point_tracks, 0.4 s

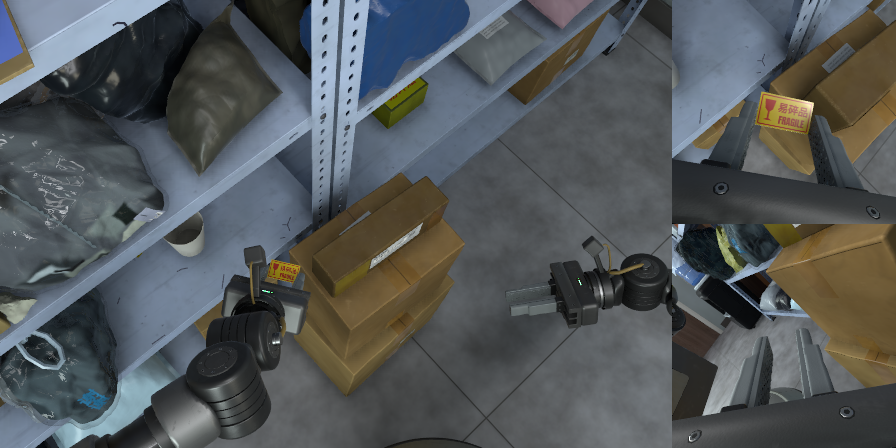R 303 132 1097, -98 17 11, -2 -62 79, 22. L -83 81 981, 14 -31 94, 97 22 -7, 46. Camera 1646, 3 -38 -92
0: (586.5, 289.9, 1.084)
1: (517.0, 310.3, 1.081)
2: (511.1, 292.6, 1.113)
10: (261.0, 311.1, 0.868)
11: (301.3, 281.4, 0.979)
12: (259.4, 271.5, 0.983)

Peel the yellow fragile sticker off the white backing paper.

0: (575.9, 267.5, 0.989)
1: (498.3, 291.7, 1.003)
2: (497.2, 280.8, 1.042)
10: (285.6, 311.4, 0.846)
11: (346.1, 287.4, 0.937)
12: (313.1, 262.7, 0.951)
